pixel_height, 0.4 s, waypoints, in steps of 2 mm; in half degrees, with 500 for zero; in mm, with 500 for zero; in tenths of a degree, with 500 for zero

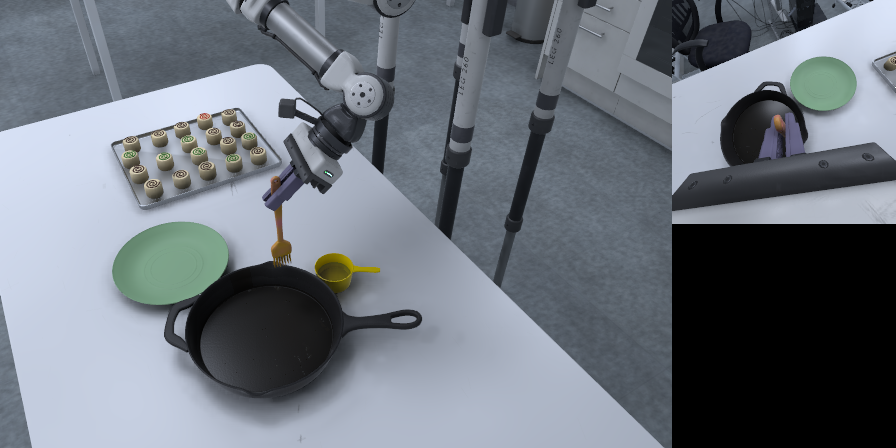R -102 612 715, -68 70 -24, -33 0 94, 6. Base. Camera 1590, 0 68 73, 100 0 0

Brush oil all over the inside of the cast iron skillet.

R219214482500500500494 B500500500
